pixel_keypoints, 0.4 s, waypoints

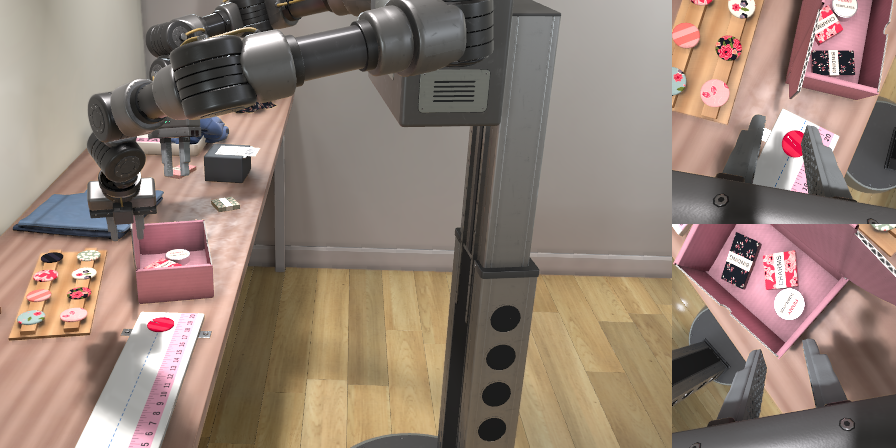R -352 -118 1778, 4 100 8, -89 0 45, 34. L -378 15 1456, -12 62 77, 98 -8 21, 34. Base. Camera 809, 2 -92 -40

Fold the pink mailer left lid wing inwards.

R304316524320395529296397513 L286446500 B500500500
